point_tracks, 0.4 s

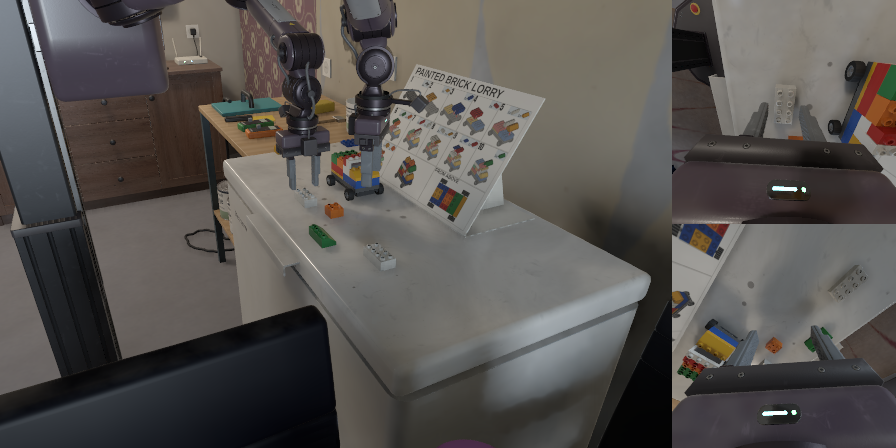R 70 -102 963, 0 88 47, -27 45 -85, 76. L -73 -96 1110, -1 88 47, 90 -19 39, 44. Base. Camera 475, 0 -89 -46
0: (372.5, 111.5, 0.907)
1: (374.9, 163.1, 1.004)
2: (365.1, 180.4, 0.922)
10: (301.7, 129.9, 1.054)
11: (315.9, 178.7, 1.122)
12: (289.8, 183.3, 1.098)
base: (0.000, 0.000, 0.000)

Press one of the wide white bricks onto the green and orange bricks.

0: (379.5, 160.3, 0.838)
1: (367.7, 210.9, 0.934)
2: (386.3, 234.0, 0.853)
10: (301.8, 131.6, 1.052)
11: (316.1, 180.5, 1.119)
12: (290.0, 185.1, 1.095)
